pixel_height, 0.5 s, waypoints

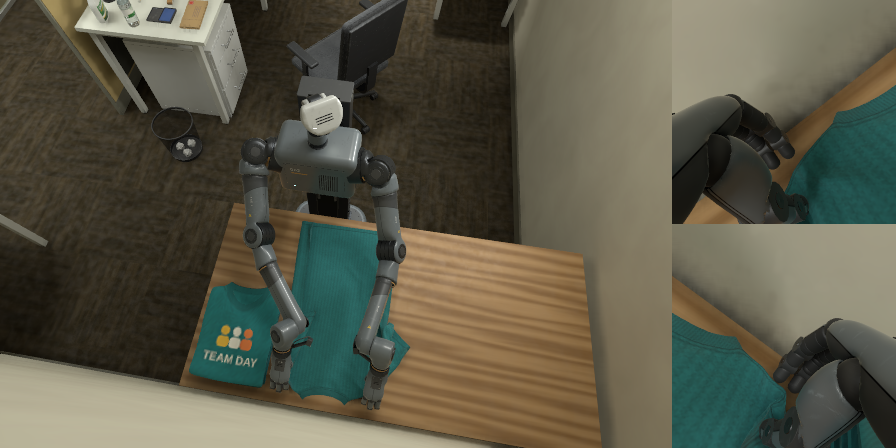R -180 1521 90, -2 99 -11, -17 -11 -98, 37, tips 17 20 123, 26 73 125, 6 74 125, -15 73 121. L 112 1523 39, -2 99 -10, 19 11 98, 37, tips 17 -20 124, 26 -73 125, 6 -73 124, -15 -74 121. Base. Camera 1557, 0 91 41, 100 0 0

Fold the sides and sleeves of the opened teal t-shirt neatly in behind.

R285378041493500501499t500500500i500500499m500499500r500500500 L367393040493500502500t500500500i500499500m500500500r500500500 B500500500
